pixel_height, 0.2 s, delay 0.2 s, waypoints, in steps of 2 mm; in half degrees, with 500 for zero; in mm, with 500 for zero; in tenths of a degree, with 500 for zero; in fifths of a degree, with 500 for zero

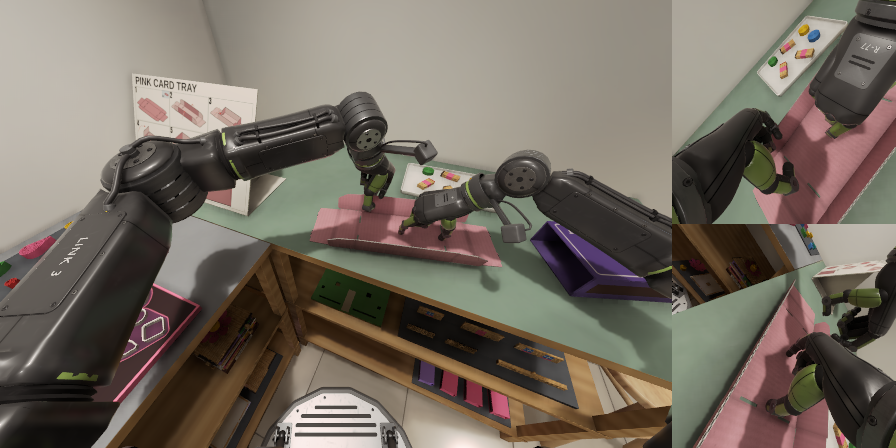R 204 391 358, 6 98 21, -98 1 20, 52, tips 13 3 124, 12 95 124, 6 44 73, -10 41 65, -21 39 59. L 93 337 406, -6 99 -11, -52 -13 -84, 24, tips 16 -18 107, 17 -72 107, 6 -43 74, -10 -40 66, -21 -39 60. Base. Head 0 45. Camera 1206, 0 70 71, 100 0 0

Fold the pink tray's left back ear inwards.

R421239398496500495502t502498500i503498501m500500500r500500500l500500500 L361192439503525497510t499506504i498490505m500500500r500500500l500500500 B500501500
